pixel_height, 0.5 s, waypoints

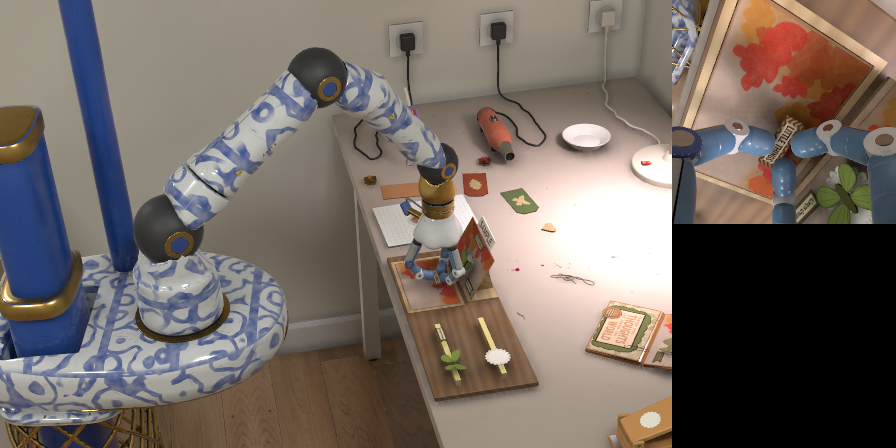R 120 1266 1727, -1 100 0, 99 1 14, 15, tips 0 -16 133, 13 8 132, -14 8 132. Base. Camera 1292, -3 55 84, 100 6 0

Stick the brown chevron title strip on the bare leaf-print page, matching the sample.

R445280013499502499498t500501499i499499500m501499500
